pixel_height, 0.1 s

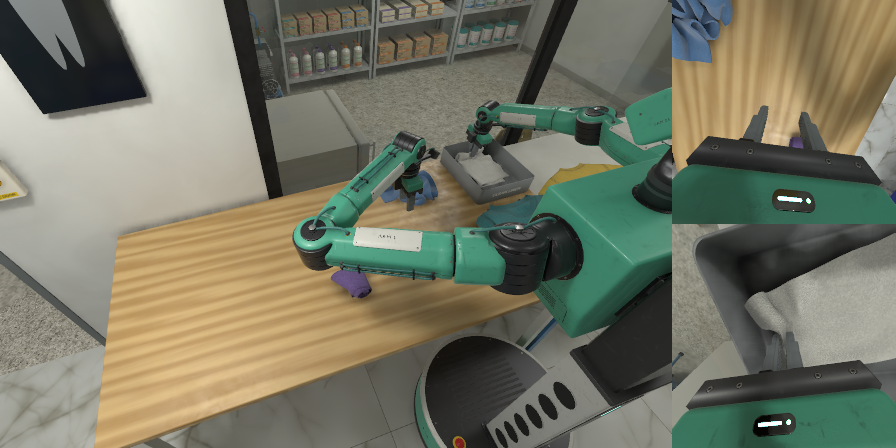R 569 941 1251, -2 100 8, 30 9 -95, 7. L 200 769 785, 9 100 2, 30 -1 -95, 46. Base. Camera 990, -2 74 67, 100 2 0

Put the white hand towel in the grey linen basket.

R471153048500500500498 L405200220 B500500500
